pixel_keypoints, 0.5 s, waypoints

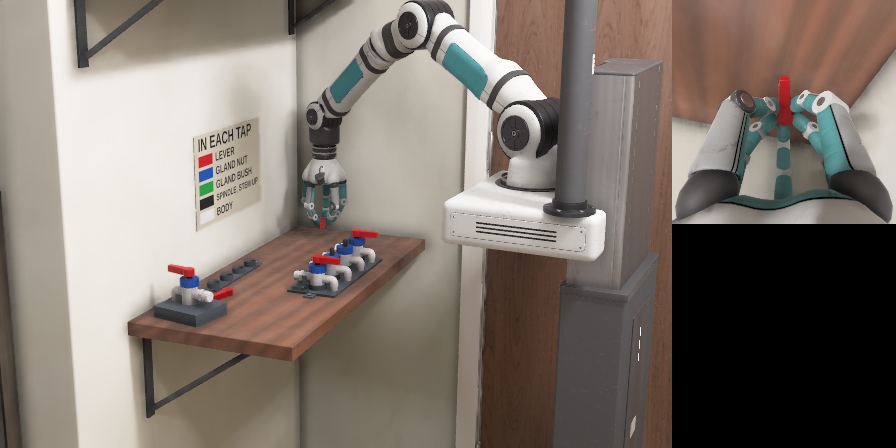R -29 -16 2484, 0 97 26, -51 -22 83, 21, tips 0 -21 146, 22 -6 146, 12 13 147, -11 13 146, -14 -5 146. Base. Camera 666, 0 -97 -25

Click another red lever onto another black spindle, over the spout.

R493395458499471463489469455t500506497i490500495m491492494r506494496l509505494 B500500500
